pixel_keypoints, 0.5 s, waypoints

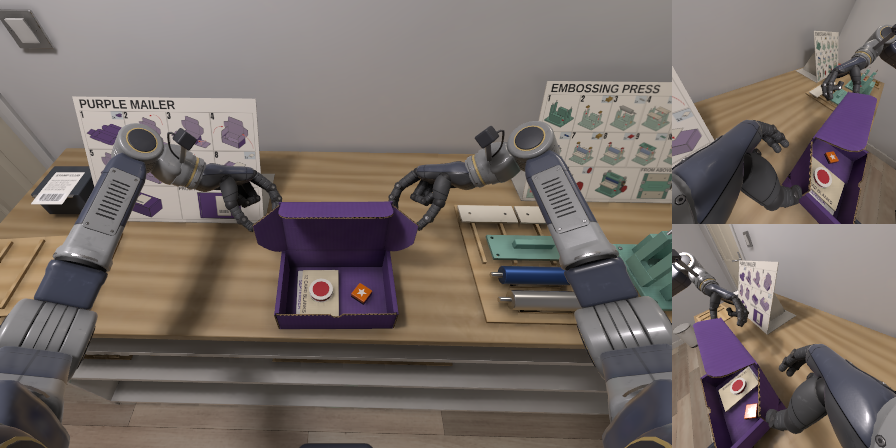R 140 -21 649, -54 81 22, -56 -54 62, 58, tips 15 10 124, 24 83 126, 6 83 125, -10 40 66, -21 39 59. L -143 -18 651, 54 81 22, -55 54 -63, 58, tips 15 -10 124, 24 -83 125, 6 -83 125, -10 -40 66, -21 -39 59. Base. Head 0 50. Camera 658, 0 -64 -77

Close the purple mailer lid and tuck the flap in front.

R599413480574507483549478478t500500500i500500500m499500499r500501500l501500500 L398417478422512480447482476t500500500r500500500l500500500 B500500500
